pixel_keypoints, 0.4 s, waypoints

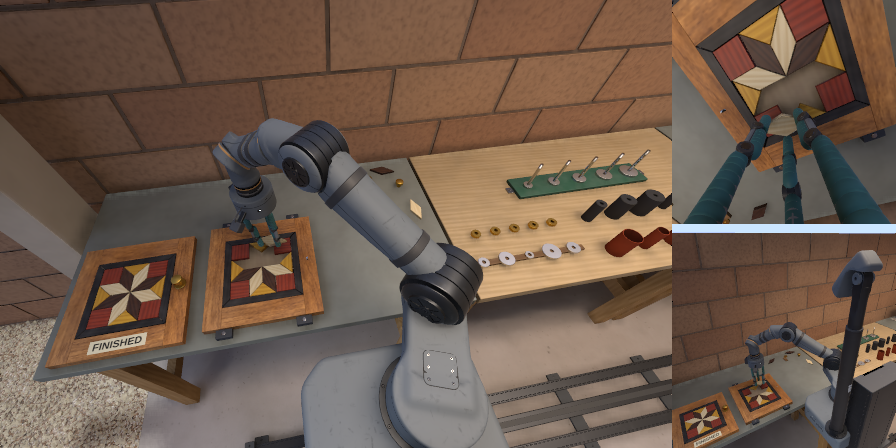R -188 41 860, 7 63 77, -90 37 -22, 41. Base. Head -10 52. Camera 768, 0 -62 -79

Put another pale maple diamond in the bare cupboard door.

R395503464420540464400549470 E499500
